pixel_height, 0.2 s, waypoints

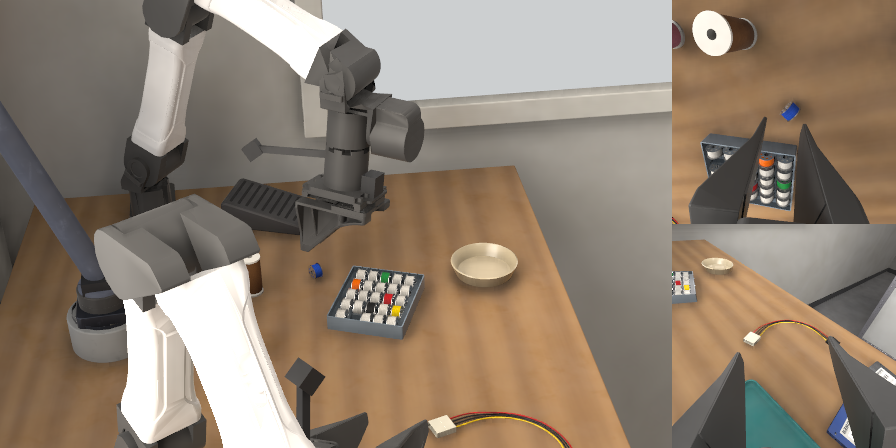R 14 732 825, 67 23 71, 73 -35 -58, 75. L -74 798 1279, -11 98 -15, 44 18 88, 30. Camera 859, -3 52 85, 100 5 0

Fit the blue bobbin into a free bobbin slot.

L310239059499513492500
